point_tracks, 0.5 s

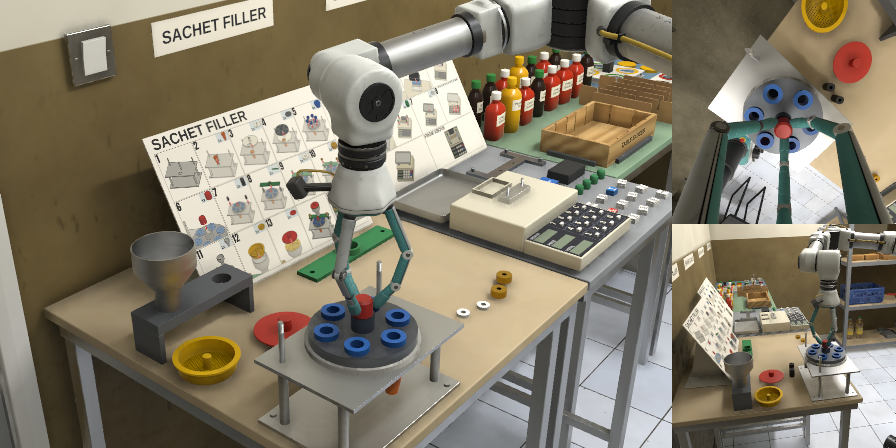R 34 103 1165, 1 89 46, 48 -41 78, 21, tips 0 -17 199, 13 8 199, -15 10 199. Base. Camera 776, -1 -90 -44
0: (360.9, 220.6, 1.110)
1: (353.7, 307.7, 1.149)
2: (367.5, 293.1, 1.181)
3: (0.000, -0.017, 0.199)
4: (0.013, 0.008, 0.199)
5: (-0.015, 0.010, 0.199)
base: (0.000, 0.000, 0.000)

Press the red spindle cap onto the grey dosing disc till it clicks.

0: (361.5, 219.4, 1.109)
1: (352.8, 308.1, 1.145)
2: (369.3, 290.7, 1.183)
3: (0.000, -0.021, 0.198)
4: (0.017, 0.010, 0.199)
5: (-0.019, 0.012, 0.198)
